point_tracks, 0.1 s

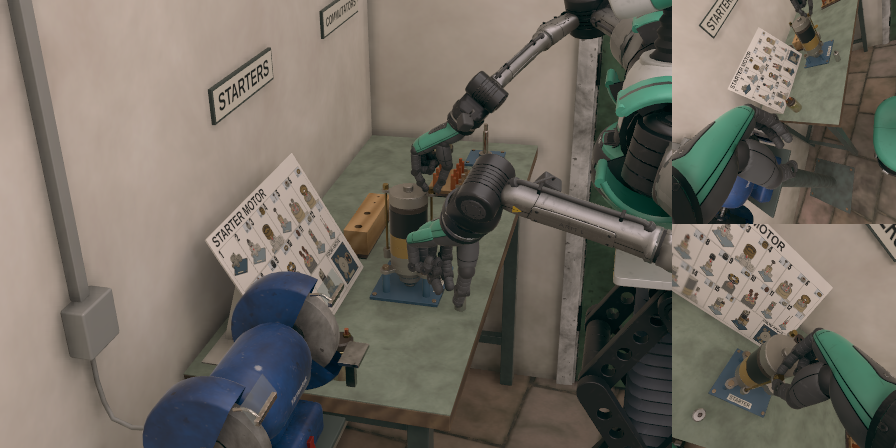R 188 -75 1773, 5 90 43, -94 -10 32, 1, tips 16 35 123, 16 57 124, 6 44 73, -10 40 65, -22 39 58. L 155 89 1205, 5 90 44, 38 39 -84, 24, tips 15 -27 124, 23 -67 125, 6 -66 125, -10 -41 66, -21 -39 60. Base. Camera 956, -5 -90 -44
0: (429.3, 127.9, 1.721)
1: (434.8, 185.6, 1.770)
2: (424.6, 184.7, 1.777)
3: (0.016, 0.035, 0.123)
4: (0.016, 0.057, 0.124)
5: (0.006, 0.044, 0.073)
6: (-0.010, 0.040, 0.065)
7: (-0.022, 0.039, 0.058)
10: (450.8, 208.7, 1.152)
11: (458.4, 296.9, 1.186)
12: (442.2, 281.9, 1.224)
13: (0.015, -0.027, 0.124)
14: (0.023, -0.067, 0.125)
15: (0.006, -0.066, 0.125)
16: (-0.010, -0.041, 0.066)
17: (-0.021, -0.039, 0.060)
base: (0.000, 0.000, 0.000)

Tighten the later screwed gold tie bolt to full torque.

0: (429.2, 127.7, 1.721)
1: (436.3, 185.6, 1.769)
2: (422.8, 184.4, 1.778)
3: (0.014, 0.031, 0.125)
4: (0.015, 0.063, 0.126)
5: (0.006, 0.044, 0.075)
6: (-0.010, 0.040, 0.066)
7: (-0.021, 0.039, 0.060)
10: (450.7, 208.8, 1.152)
11: (458.3, 296.9, 1.186)
12: (442.1, 281.9, 1.224)
15: (0.006, -0.067, 0.125)
base: (0.000, 0.000, -0.001)
